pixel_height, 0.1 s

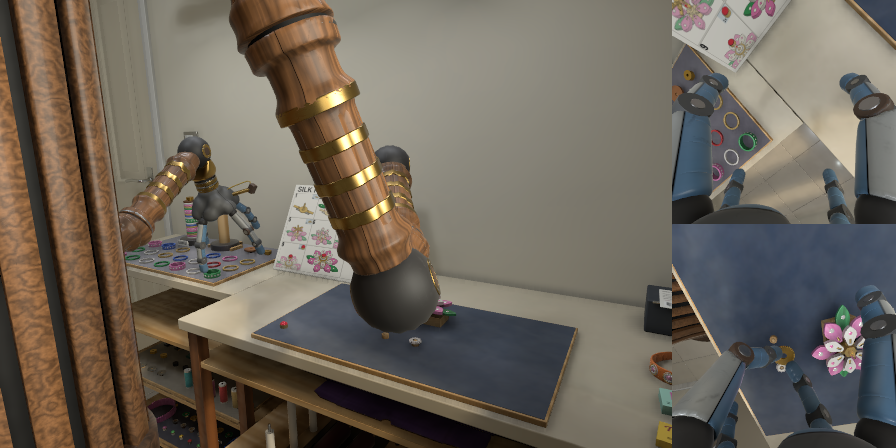R 107 370 935, 0 100 0, 100 0 -5, 14, tips 0 -17 179, 127 0 171, 0 17 179, -126 0 171. L -310 326 1263, 19 94 28, 83 0 -55, 195, tips 0 110 179, 110 0 179, 0 -110 179, -110 0 179. Base. Camera 470, -1 21 98, 100 4 0

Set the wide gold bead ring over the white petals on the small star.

R404285112500502500486t500503498i500500500m500494497r500500500 L230243144500500500500 B500500500
